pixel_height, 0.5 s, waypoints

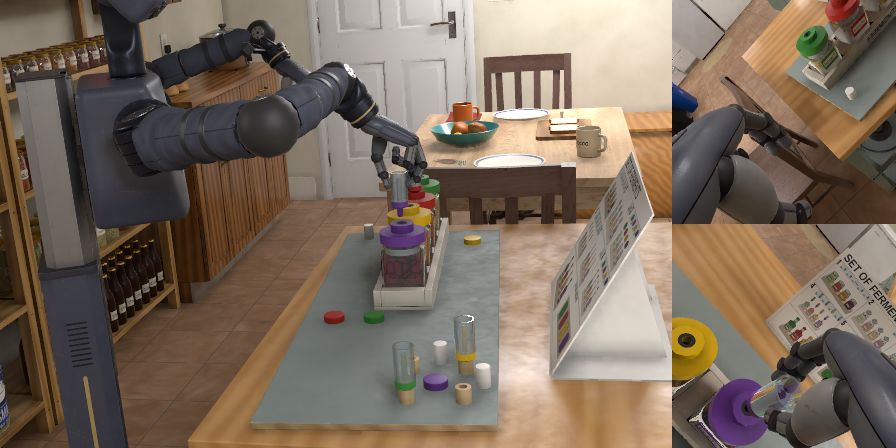R 83 422 1722, 0 100 1, 99 0 11, 23, tips 15 28 124, 24 67 125, 6 65 125, -10 42 56, -22 41 51. L -114 384 2346, 1 100 0, -89 1 45, 56, tips 16 -11 124, 23 -82 126, 6 -82 125, -10 -40 66, -21 -39 59. Base. Camera 669, -2 28 96, 100 8 0

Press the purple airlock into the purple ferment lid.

R398193222500500500486t503531487i497483494m500485493r500500500l501499501 L301112285500501500501t501500500i500500500m500500500r500500500l500500500 B500500500
